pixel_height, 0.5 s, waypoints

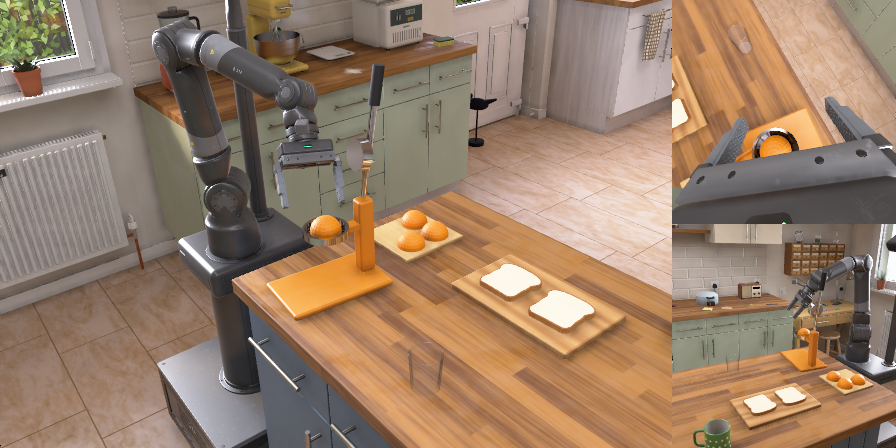R -81 613 1206, 12 80 -59, -94 -9 -32, 110. Camera 882, -3 49 87, 100 5 0

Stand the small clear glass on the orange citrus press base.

R356276165462469488500
